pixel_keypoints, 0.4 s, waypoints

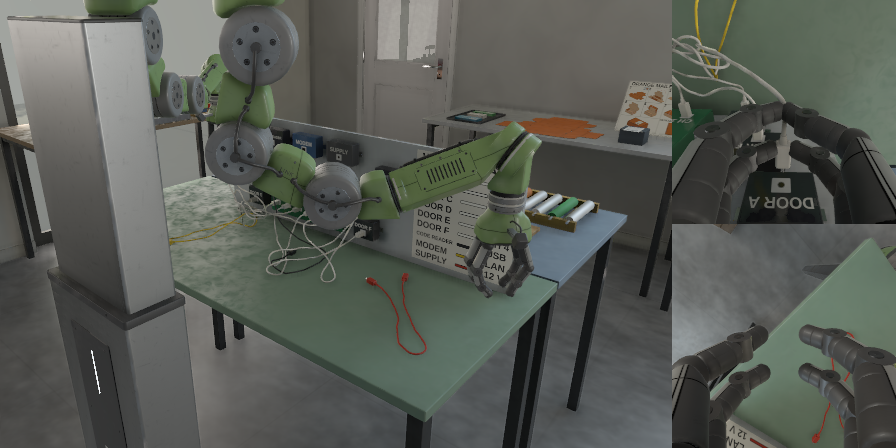R 293 111 1006, 0 93 38, -100 4 -8, 24, tips 19 -20 147, 18 20 147, -18 20 147, -18 -20 147. L -360 -236 1768, 1 92 39, -76 -24 61, 0, tips 18 3 146, 18 -6 146, -18 -12 145, -18 11 145. Base. Camera 665, 0 -93 -37

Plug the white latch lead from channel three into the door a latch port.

R666500500671588500645590500t500501500i500501500m500500500r500499500 L386334500386389500390390500t501468476i500545463m500543468r500456467 B500500500
